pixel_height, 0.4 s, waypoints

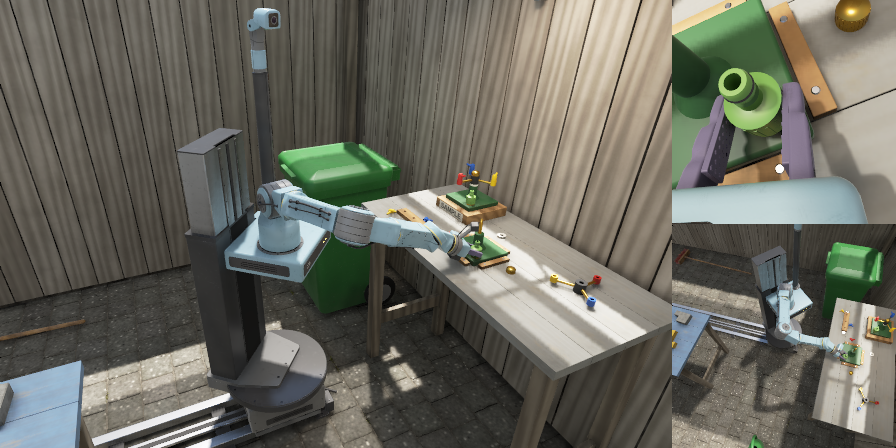R 470 789 1251, 89 43 16, 18 0 -98, 34. Base. Camera 832, 0 48 88, 100 0 0

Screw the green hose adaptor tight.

R476252043500524500468 B500500500
